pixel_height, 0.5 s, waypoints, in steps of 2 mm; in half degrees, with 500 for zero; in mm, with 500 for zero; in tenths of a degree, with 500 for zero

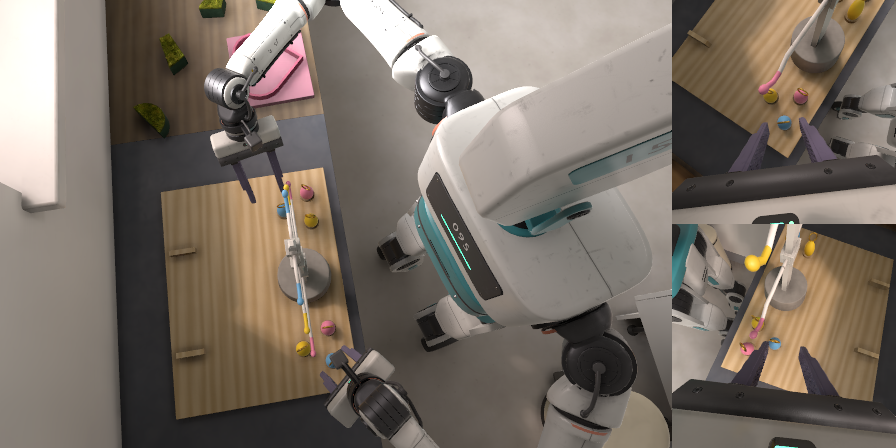R -150 949 337, 16 90 -42, -93 0 -36, 56. L 5 985 -26, -27 93 23, 65 0 76, 56. Base. Camera 1915, 0 96 27, 100 0 0

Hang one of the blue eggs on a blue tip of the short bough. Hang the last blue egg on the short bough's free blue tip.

R278196465500498500500 L336364465
